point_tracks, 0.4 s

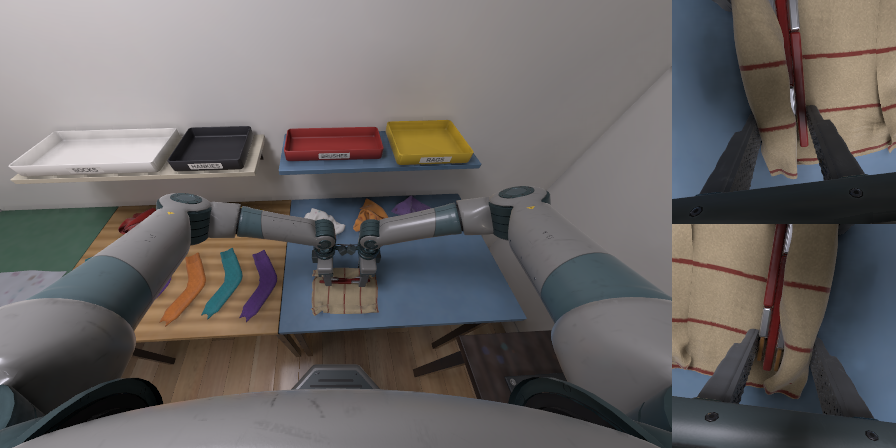R 96 198 851, -3 65 76, -1 -76 65, 55. L -29 197 850, 3 65 76, 0 76 -65, 49. Base. Head 0 52. Camera 806, 0 -62 -79
0: (364.6, 258.4, 0.759)
1: (361.3, 284.5, 0.826)
2: (359.7, 266.4, 0.875)
10: (325.3, 258.3, 0.759)
11: (327.3, 283.5, 0.828)
12: (327.6, 266.8, 0.872)
base: (0.000, 0.000, 0.000)
head: (-0.001, 0.902)

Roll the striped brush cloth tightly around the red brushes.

0: (365.4, 264.4, 0.740)
1: (361.3, 284.3, 0.827)
2: (360.0, 265.7, 0.862)
10: (325.0, 264.1, 0.739)
11: (327.2, 283.3, 0.828)
12: (327.4, 266.3, 0.860)
head: (-0.001, 0.901)
